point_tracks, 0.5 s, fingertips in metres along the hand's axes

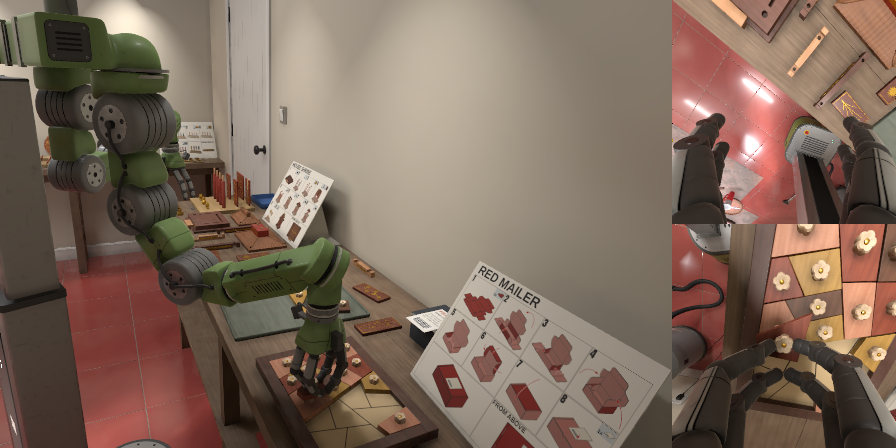R -33 309 892, -5 95 32, 76 -17 63, 16, tips 19 -15 147, 18 17 147, -18 7 144, -18 -9 145. L -594 -116 1689, -5 95 30, 90 17 -40, 126, tips 18 74 147, 18 -74 147, -18 -74 147, -18 74 147. Base. Camera 640, 4 -95 -30
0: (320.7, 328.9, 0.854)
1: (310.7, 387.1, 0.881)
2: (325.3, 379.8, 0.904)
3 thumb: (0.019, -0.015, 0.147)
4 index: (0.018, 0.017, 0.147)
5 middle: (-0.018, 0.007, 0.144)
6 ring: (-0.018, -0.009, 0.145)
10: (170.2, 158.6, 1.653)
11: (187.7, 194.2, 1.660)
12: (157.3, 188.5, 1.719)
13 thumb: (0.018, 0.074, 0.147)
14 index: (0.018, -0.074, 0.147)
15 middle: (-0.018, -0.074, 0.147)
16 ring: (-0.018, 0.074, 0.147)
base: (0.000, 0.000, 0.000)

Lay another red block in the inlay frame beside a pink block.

0: (330.0, 348.4, 0.812)
1: (321.9, 407.1, 0.843)
2: (332.5, 403.7, 0.853)
3 thumb: (0.019, -0.010, 0.145)
4 index: (0.018, 0.008, 0.144)
10: (170.2, 158.6, 1.653)
11: (187.7, 194.2, 1.660)
12: (157.3, 188.4, 1.718)
